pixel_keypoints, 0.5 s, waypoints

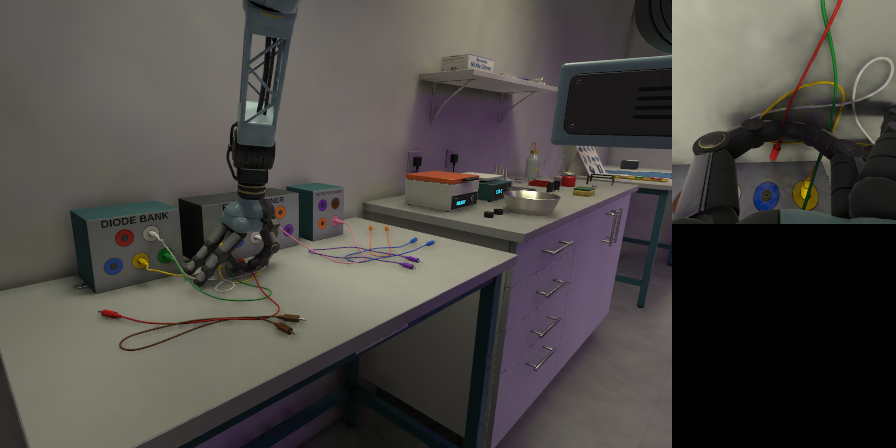R -206 105 935, -12 94 31, -76 12 -64, 0, tips 0 -13 158, 30 125 157, 0 8 160, -30 123 158. Camera 330, 2 -97 -24

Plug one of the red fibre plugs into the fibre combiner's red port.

R414494501415565501407568501t500521486i500493506m500467474r500493505
